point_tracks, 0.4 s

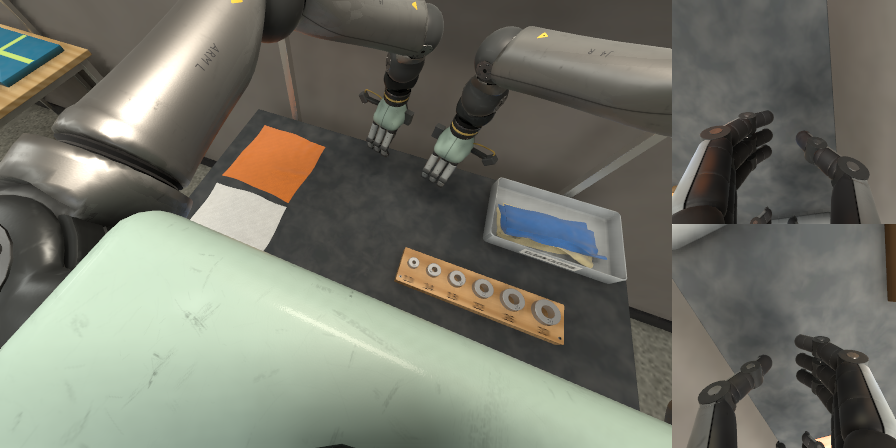R 278 -140 675, 0 45 89, -62 70 -35, 26, tips 0 -23 145, 23 21 147, 0 21 147, -23 21 147. L 141 -234 719, 0 43 90, 63 -70 34, 26, tips 0 23 145, 23 -21 147, 0 -21 147, -23 -21 147. Base. Camera 656, 0 -44 -90
0: (456.6, 138.4, 0.568)
1: (441.1, 166.3, 0.683)
2: (433.0, 177.0, 0.667)
3: (0.000, -0.023, 0.145)
4: (0.023, 0.021, 0.147)
5: (0.000, 0.021, 0.147)
6: (-0.023, 0.021, 0.147)
10: (392.4, 107.3, 0.611)
11: (388.0, 138.0, 0.727)
12: (379.1, 147.4, 0.711)
13: (0.000, 0.023, 0.145)
14: (0.023, -0.021, 0.147)
15: (0.000, -0.021, 0.147)
16: (-0.023, -0.021, 0.147)
base: (0.000, 0.000, 0.000)

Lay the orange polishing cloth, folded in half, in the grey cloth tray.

0: (456.1, 138.3, 0.568)
1: (440.7, 166.2, 0.683)
2: (432.6, 176.9, 0.667)
4: (0.023, 0.021, 0.146)
10: (391.9, 107.3, 0.612)
11: (387.7, 137.9, 0.727)
12: (378.8, 147.3, 0.712)
14: (0.023, -0.020, 0.147)
15: (0.000, -0.020, 0.147)
base: (-0.016, 0.121, 0.100)
